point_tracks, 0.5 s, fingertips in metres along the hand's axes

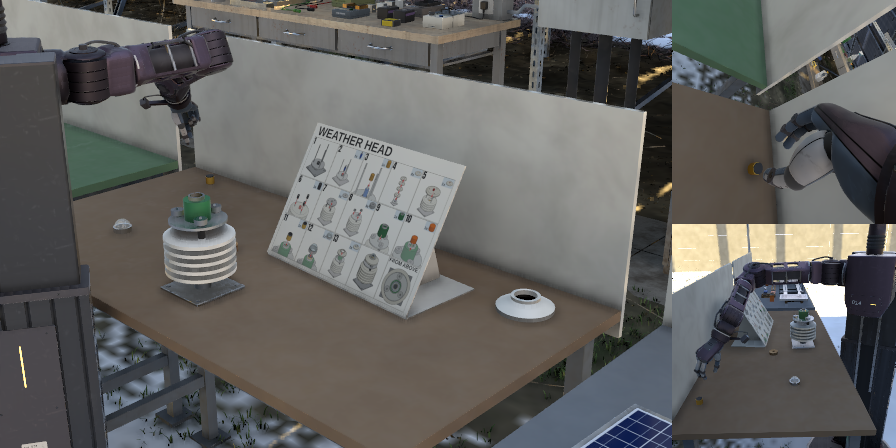R -381 -221 2383, 22 90 37, -12 -36 93, 33, tips 12 17 105, 20 63 106, 6 62 105, -8 33 56, -18 33 49. Base. Camera 791, -1 -93 -36
0: (172.7, 91.7, 2.338)
1: (185.5, 139.4, 2.358)
2: (186.2, 133.8, 2.407)
3 thumb: (0.012, 0.017, 0.105)
4 index: (0.020, 0.063, 0.106)
5 middle: (0.006, 0.062, 0.105)
6 ring: (-0.008, 0.033, 0.056)
7 little: (-0.018, 0.033, 0.049)
base: (0.000, 0.000, 0.000)

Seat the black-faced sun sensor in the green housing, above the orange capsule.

0: (192.4, 117.7, 2.396)
1: (205.0, 164.0, 2.414)
2: (209.9, 157.2, 2.463)
3 thumb: (0.012, 0.016, 0.105)
6 ring: (-0.008, 0.034, 0.056)
